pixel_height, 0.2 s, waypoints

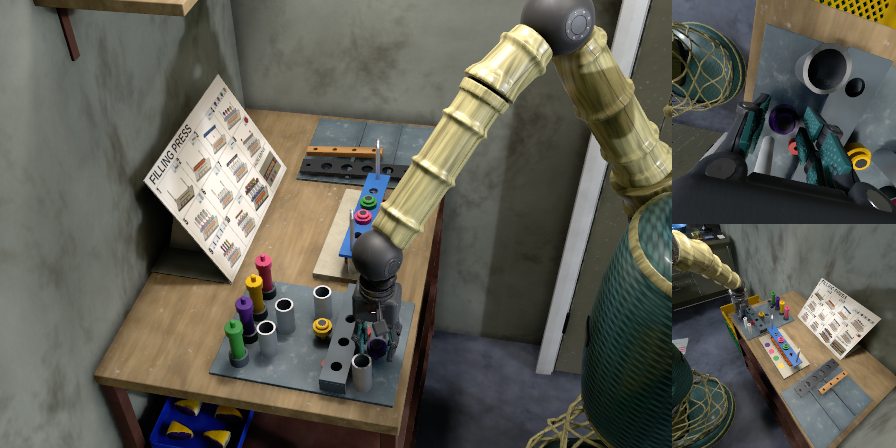R 41 1087 892, 0 100 -1, -97 0 25, 45. Camera 1140, -2 66 75, 100 3 0

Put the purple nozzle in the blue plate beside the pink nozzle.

R376342054500499500485
